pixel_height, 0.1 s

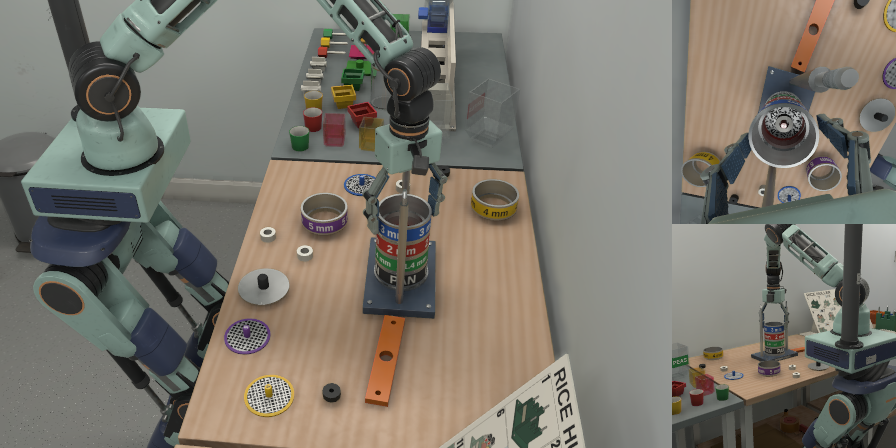R 104 778 964, -1 100 1, -91 0 -40, 108. Base. Camera 934, -1 64 77, 100 2 0

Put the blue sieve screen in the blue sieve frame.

R403212162 B500500500
